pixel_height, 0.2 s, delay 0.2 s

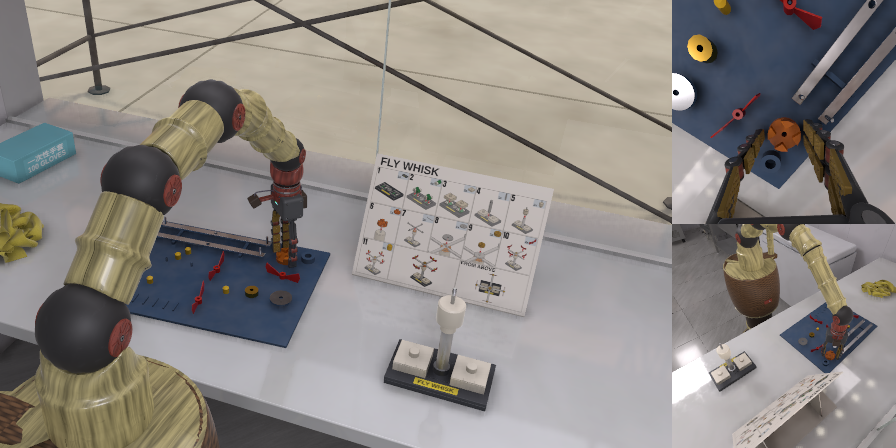R -77 1064 1468, 0 100 0, -42 0 91, 63. Base. Camera 1094, 2 55 83, 100 -4 0

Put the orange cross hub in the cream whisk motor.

R286251030500500500481 B500500500
